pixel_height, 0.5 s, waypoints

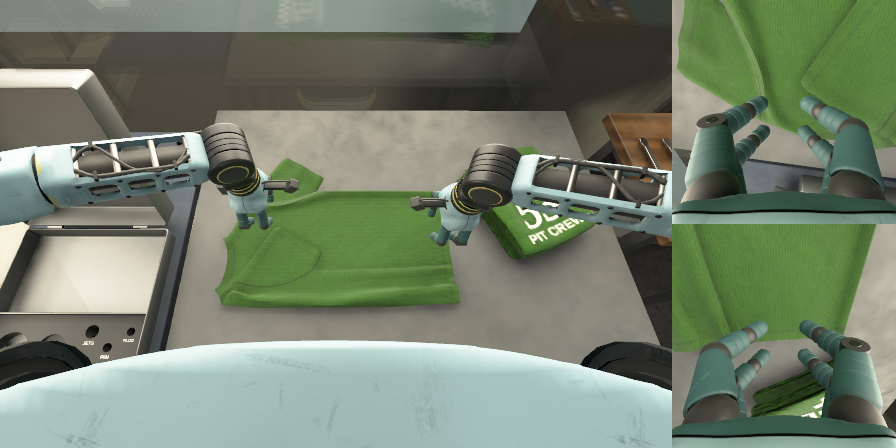R 218 596 287, 0 99 14, 0 -14 99, 32, tips 18 -25 131, 19 24 131, -19 24 131, -19 -24 131. L -158 591 320, -1 99 14, 0 14 -99, 33, tips 19 25 131, 19 -24 131, -19 -24 131, -19 24 131. Base. Head 0 64. Camera 658, 0 90 43, 100 0 0

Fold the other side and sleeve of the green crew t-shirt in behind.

R435188048483500500501i500501500m500500500r500500500 L284163048484500500499t500500500i500500500m500500500r500500500 B500500500
